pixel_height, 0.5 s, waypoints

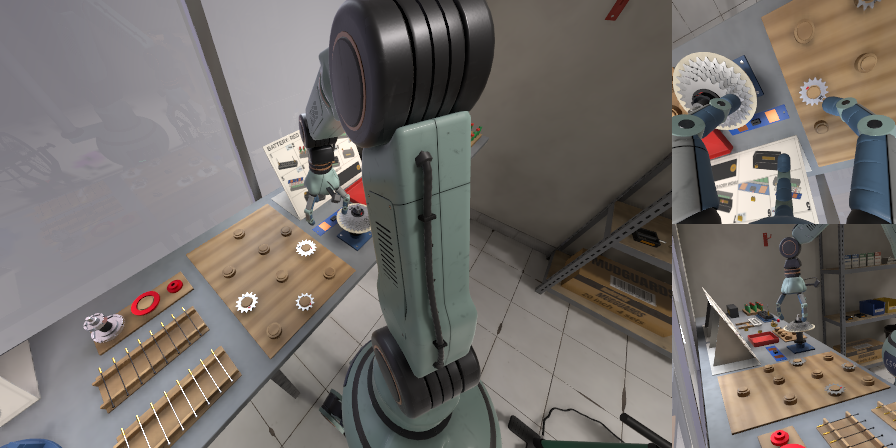R -38 496 504, 1 100 0, -100 1 7, 99, tips 0 -62 147, 49 28 147, -47 27 147. Base. Camera 673, 0 74 67, 100 0 0

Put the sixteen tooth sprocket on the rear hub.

R304230107499481501479t500511500i490494500m507496500 B500500500
